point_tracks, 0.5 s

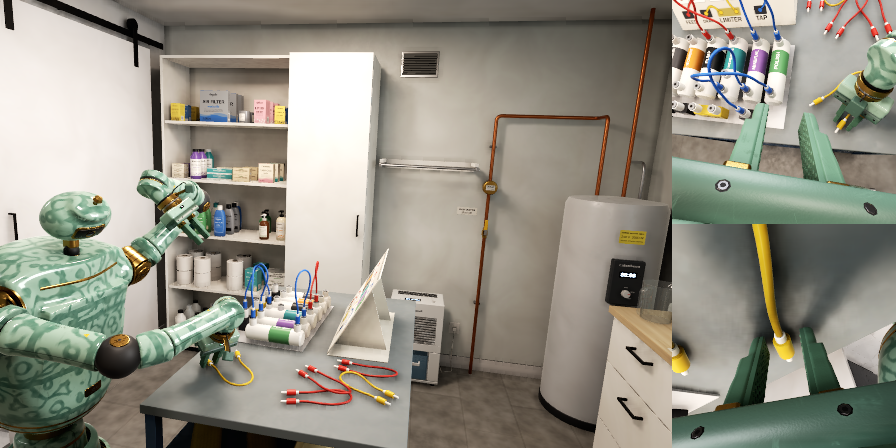R -370 401 1253, -39 78 49, -71 9 -70, 29. L -407 41 1300, 63 75 20, -28 45 -85, 28. Base. Camera 642, 4 -98 -17
0: (218.8, 333.2, 1.194)
1: (216.0, 357.4, 1.270)
2: (200.7, 362.6, 1.236)
10: (173.1, 206.6, 1.276)
11: (196.6, 240.5, 1.279)
12: (205.2, 232.8, 1.320)
base: (0.000, 0.000, 0.000)

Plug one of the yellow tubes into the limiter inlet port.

0: (219.0, 334.1, 1.195)
1: (211.7, 359.7, 1.261)
2: (205.5, 361.9, 1.247)
10: (173.1, 206.6, 1.276)
11: (196.5, 240.6, 1.279)
12: (205.2, 232.9, 1.320)
